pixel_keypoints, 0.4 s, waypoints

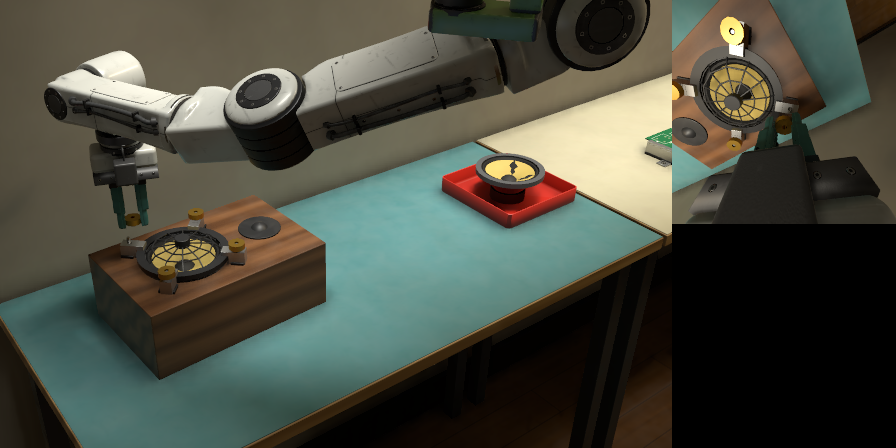R -318 -12 1309, 0 86 52, -96 14 -23, 23. Base. Camera 1650, 0 -86 -51

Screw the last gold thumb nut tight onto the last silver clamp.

R282399501301498503281506499 B500500500
